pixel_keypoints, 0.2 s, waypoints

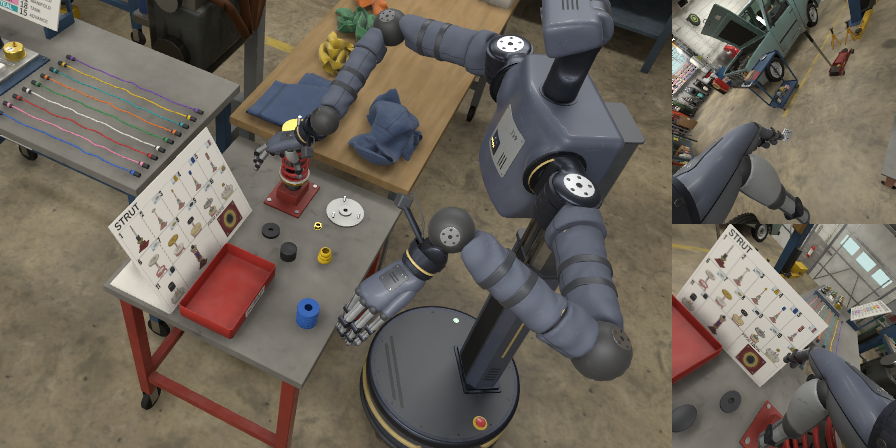R -156 -146 1798, -12 65 75, -97 -24 5, 96, tips 15 -12 123, 24 106 124, 6 106 125, -10 40 66, -22 39 60. L 60 157 1147, -11 64 76, 86 -32 40, 96, tips 15 12 123, 21 -106 124, 4 -106 125, -13 -107 122, -28 -104 102. Base. Camera 1512, 11 -65 -76

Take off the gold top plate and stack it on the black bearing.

R458315489475375489434360490t499500500i500500500m500501500r500500500l500500500 L545573501 B500500500
